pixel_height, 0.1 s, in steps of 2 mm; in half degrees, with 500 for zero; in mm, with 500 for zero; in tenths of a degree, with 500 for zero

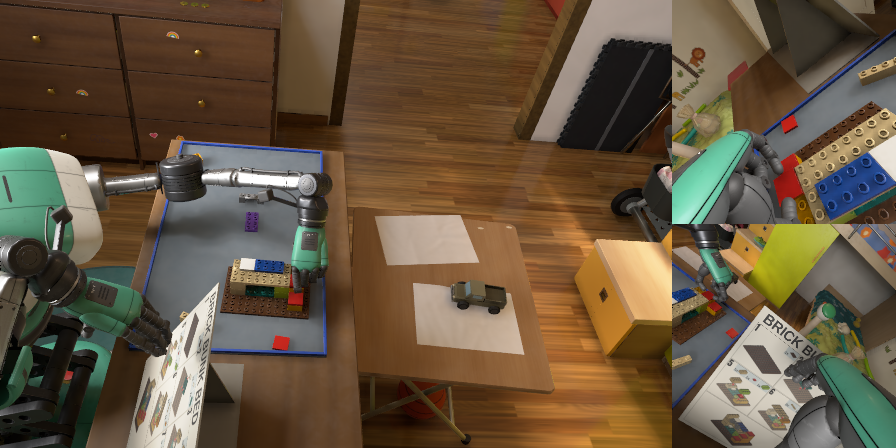R -239 789 504, 0 100 0, 100 0 3, 96, tips 15 -12 123, 21 106 124, 4 106 125, -13 107 122, -28 104 102. L 30 984 788, -2 100 1, -1 -1 100, 17, tips 17 -23 107, 17 -67 108, 6 -44 65, -10 -41 58, -22 -41 53. Base. Camera 1821, 8 71 70, 99 -11 0

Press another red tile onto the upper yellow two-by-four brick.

R125332516 L297280420500500500490t500493498i501505498m500500506r500501505l501501504 B500500500
